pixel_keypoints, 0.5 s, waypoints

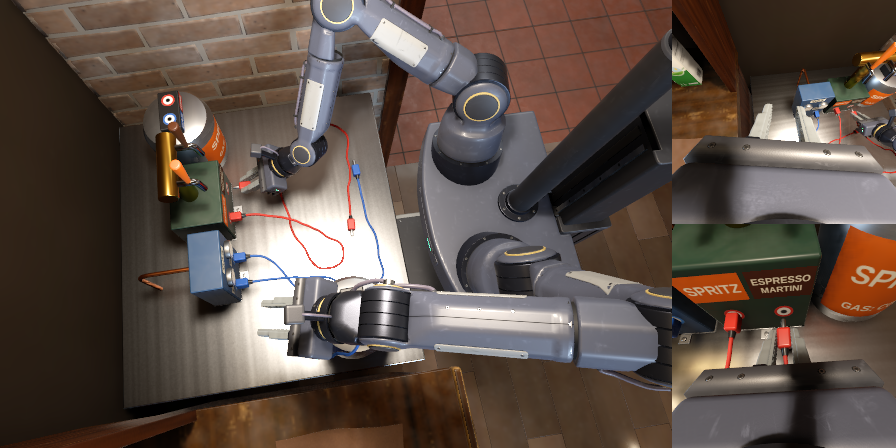R -226 -100 1155, -74 31 59, -16 -94 29, 19. L -106 149 723, -76 14 63, 8 -95 30, 34. Base. Camera 1142, -1 -30 -95

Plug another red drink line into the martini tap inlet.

R437412498407445503406434498 L489639500 B500500500
